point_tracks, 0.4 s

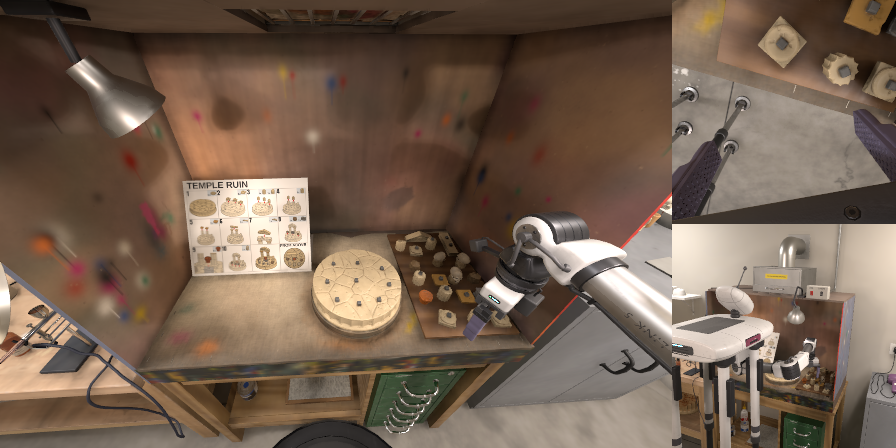R 314 195 466, -1 81 59, 84 -31 44, 110. Base. Head -2 36. Camera 1431, 0 -80 -59
0: (513.5, 278.9, 0.395)
1: (467.7, 333.5, 0.437)
2: (501.9, 302.2, 0.494)
base: (0.000, 0.000, 0.000)
head: (-0.039, 0.636)

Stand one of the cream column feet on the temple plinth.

0: (486.6, 270.7, 0.443)
1: (462.0, 321.4, 0.484)
2: (468.4, 293.2, 0.543)
